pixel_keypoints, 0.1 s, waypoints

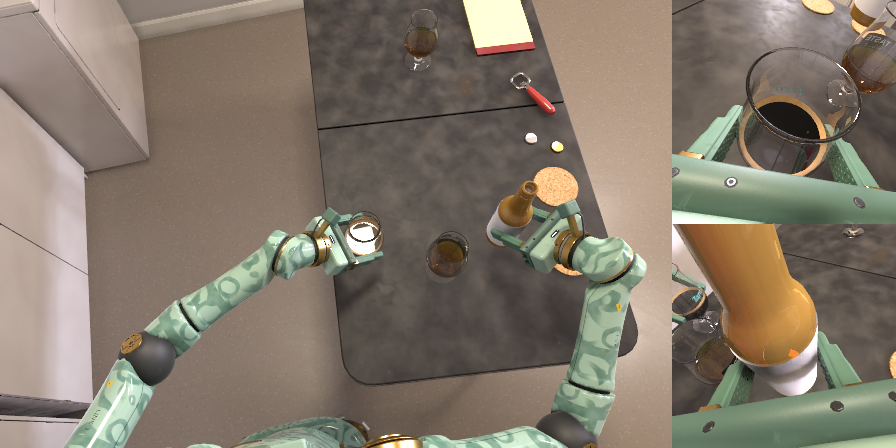R 331 -4 992, -53 -34 77, 71 -68 19, 59. L 62 28 1079, 77 -14 63, 43 83 -35, 81. Camera 1088, -4 -37 -93

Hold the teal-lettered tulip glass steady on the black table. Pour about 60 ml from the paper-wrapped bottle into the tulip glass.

R723515487655505489676465486 L484533500539547501518491499
